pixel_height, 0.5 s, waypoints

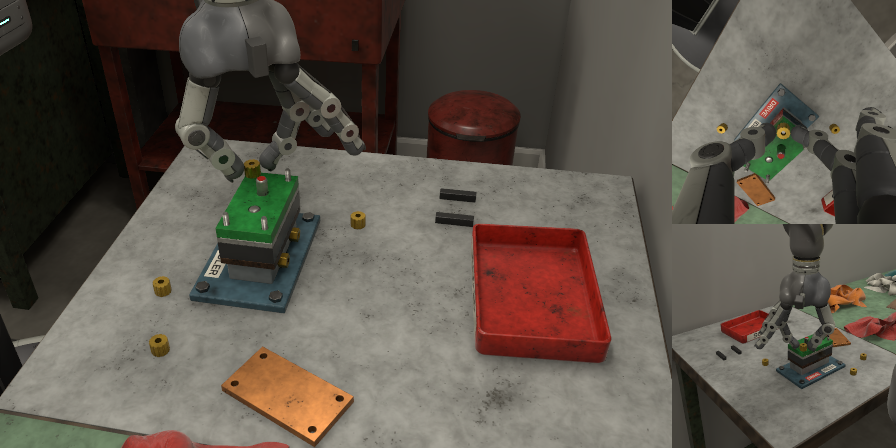R -101 406 661, 0 100 0, 91 0 42, 18, tips 0 -22 175, 30 101 174, 0 19 177, -30 109 169. Base. Camera 512, -2 60 80, 100 3 0

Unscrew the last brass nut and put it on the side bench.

R250155106500580500482t500505499i500522484m500492499r500513491 B501500500
